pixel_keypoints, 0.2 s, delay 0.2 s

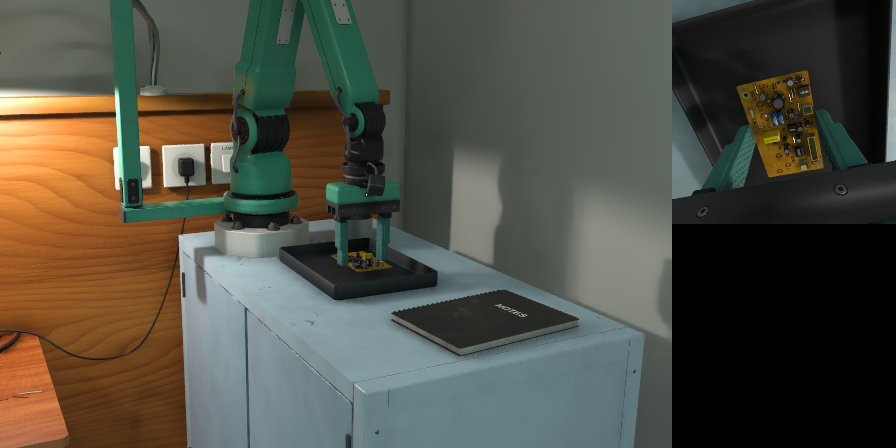R 43 52 1288, 0 97 23, -91 9 -41, 60. Camera 380, 1 -97 -23

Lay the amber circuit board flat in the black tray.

R526453503546556502505564504
